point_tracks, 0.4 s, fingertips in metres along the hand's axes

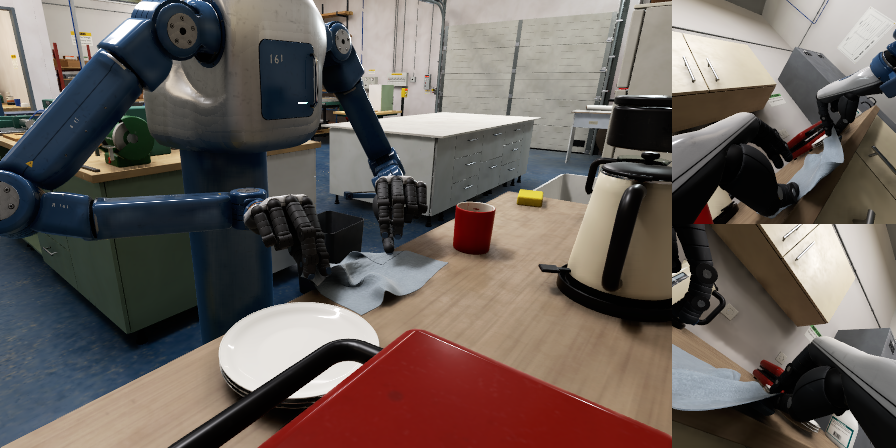R -37 75 696, 39 77 -51, 31 -63 -72, 0, tips 21 58 177, 36 71 179, 8 70 176, -14 61 79, -31 60 72. L 111 28 850, -4 82 -57, 2 57 82, 36, tips 21 -38 177, 33 -95 178, 9 -95 178, -14 -57 94, -30 -55 84. Camera 344, 0 -95 -32
0: (289.3, 213.3, 0.757)
1: (311.4, 270.8, 0.703)
2: (314.7, 264.3, 0.689)
3 thumb: (0.021, 0.058, 0.177)
4 index: (0.036, 0.071, 0.179)
5 middle: (0.008, 0.070, 0.176)
6 ring: (-0.014, 0.061, 0.079)
7 little: (-0.031, 0.060, 0.072)
10: (387.1, 190.9, 0.918)
11: (387.9, 243.7, 0.873)
12: (390.2, 228.8, 0.826)
13 thumb: (0.021, -0.038, 0.177)
14 index: (0.033, -0.095, 0.178)
15 middle: (0.009, -0.095, 0.178)
16 ring: (-0.014, -0.057, 0.094)
17 little: (-0.030, -0.055, 0.084)

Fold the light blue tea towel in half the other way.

0: (289.4, 213.4, 0.757)
1: (311.5, 270.9, 0.703)
2: (314.7, 264.3, 0.689)
3 thumb: (0.025, 0.093, 0.162)
4 index: (0.029, 0.055, 0.171)
5 middle: (0.007, 0.059, 0.170)
6 ring: (-0.015, 0.062, 0.079)
10: (386.6, 184.1, 0.931)
11: (387.4, 235.7, 0.886)
12: (389.6, 220.8, 0.840)
14 index: (0.033, -0.096, 0.177)
15 middle: (0.008, -0.095, 0.177)
17 little: (-0.030, -0.056, 0.084)
